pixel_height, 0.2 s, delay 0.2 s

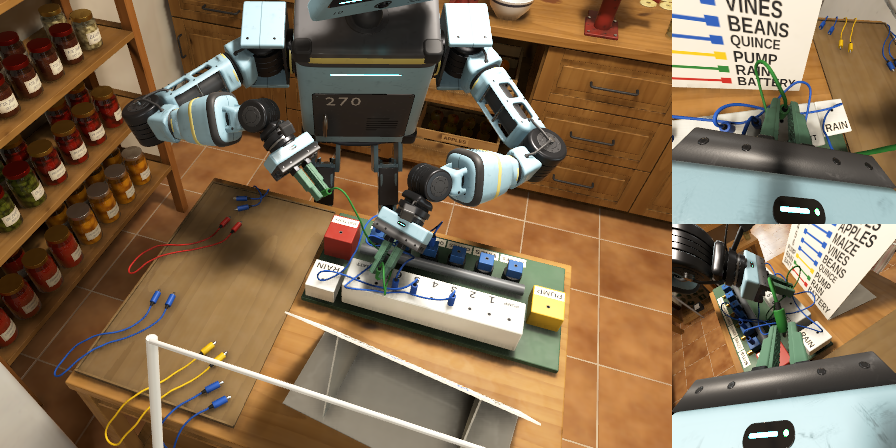R -27 795 831, 63 51 -58, -68 -1 -73, 13. L 96 887 693, -48 65 -59, -78 -1 63, 13. Base. Camera 1023, 1 73 68, 100 -1 0

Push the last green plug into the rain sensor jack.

R319191227500500500487 L378272119500500500487 B500500500
